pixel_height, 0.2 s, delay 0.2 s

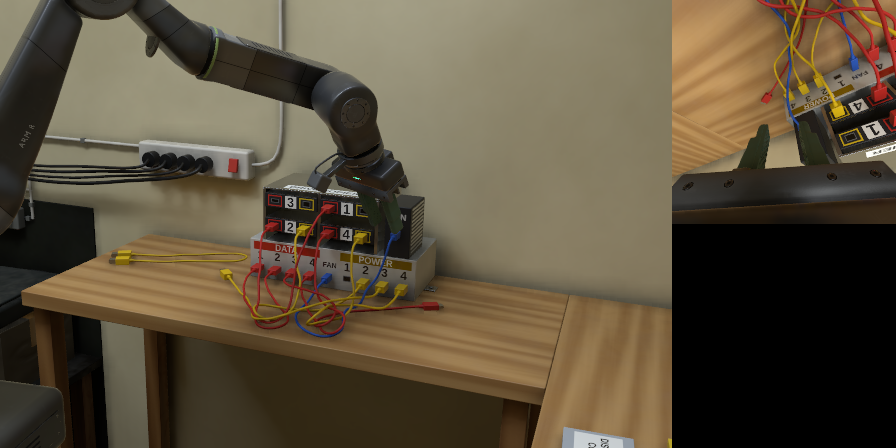R 87 328 1191, 32 87 38, -69 -6 72, 35. Camera 494, 1 27 96, 100 -2 0

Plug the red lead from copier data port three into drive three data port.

R400218171487548532500
